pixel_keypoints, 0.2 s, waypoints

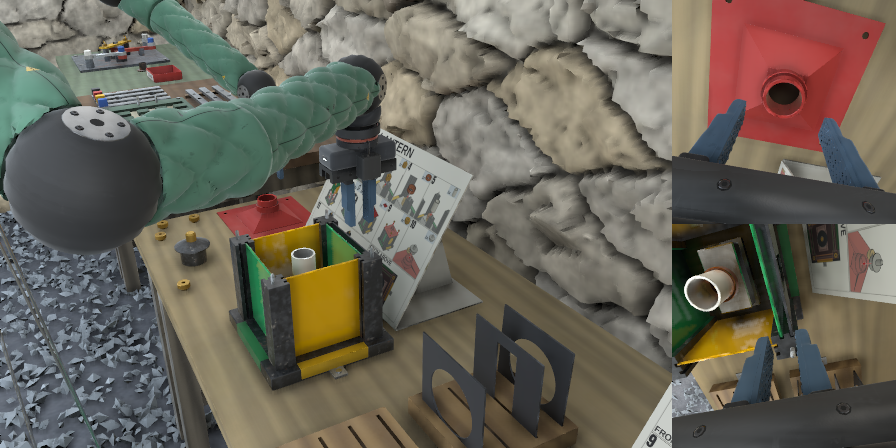R 37 -13 1012, 4 90 43, 90 -22 38, 22. L -169 -113 1511, 4 90 44, 89 -23 39, 68. Camera 660, -4 -90 -43

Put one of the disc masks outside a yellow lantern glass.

R533388448 L424356500
